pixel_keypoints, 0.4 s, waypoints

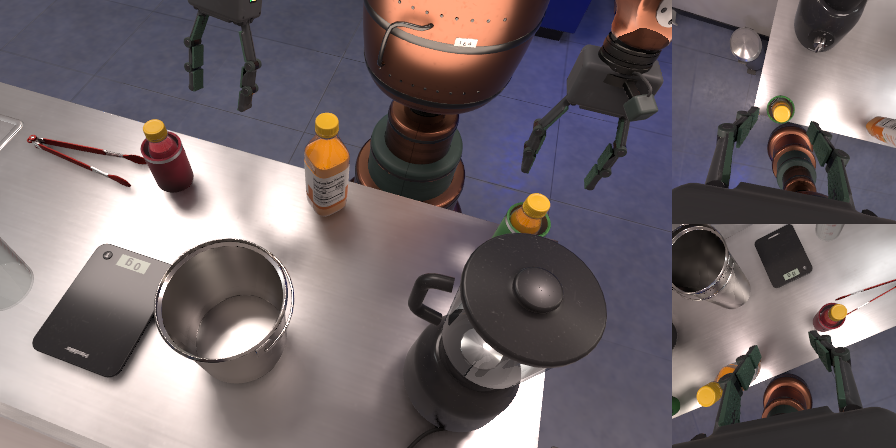R -190 -222 764, -20 76 61, -88 -41 23, 85. L 349 -86 720, -8 66 75, -94 -29 16, 85. Camera 807, 2 -53 -85

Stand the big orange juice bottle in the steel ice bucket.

R506197525520326482460303473 L760317500688402500757429500
